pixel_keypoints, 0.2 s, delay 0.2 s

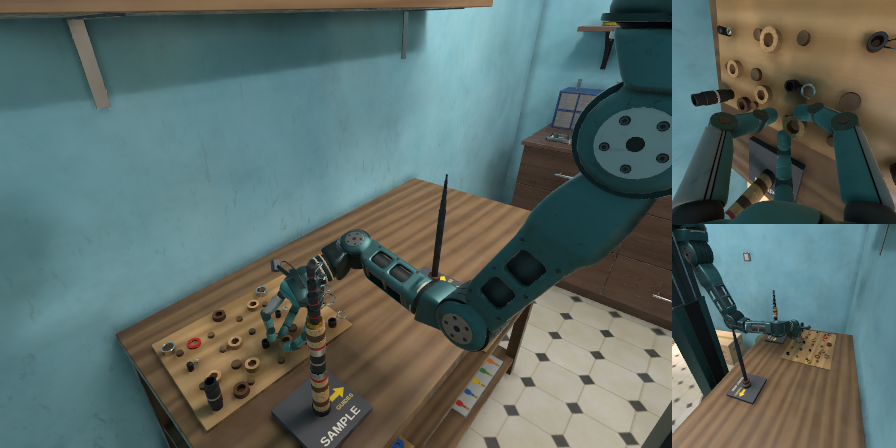R -115 235 759, -44 89 15, 81 32 49, 26, tips 0 -18 150, 20 12 152, -20 12 152. Base. Camera 625, -3 -87 -49

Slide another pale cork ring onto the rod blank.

R468589495437663500451666491t500500500i494497498m507496497 B500500500
